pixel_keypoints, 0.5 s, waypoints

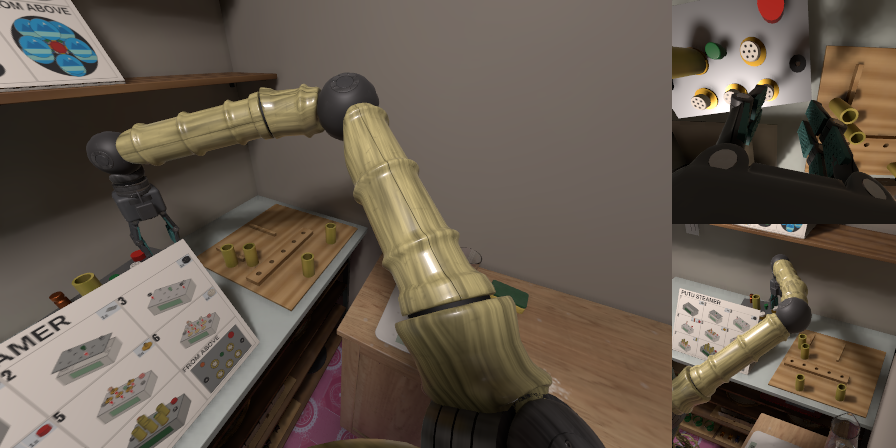R -454 47 630, -1 83 56, 68 -40 61, 53. Base. Camera 574, 0 -83 -56

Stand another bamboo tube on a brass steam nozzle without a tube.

R370456661370519645392502644 B500500500
